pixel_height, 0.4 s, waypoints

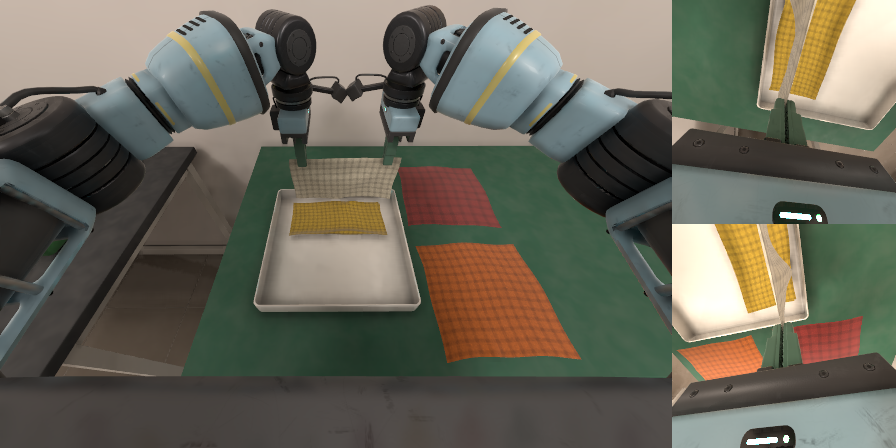R 115 301 422, -1 100 1, -2 -1 100, 2. L -76 306 422, 0 100 0, 1 0 -100, 2. Base. Head 0 52. Camera 480, 0 79 62, 100 0 0

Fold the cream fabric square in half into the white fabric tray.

R387161179500500500499 L300163174500500500501 B500500500
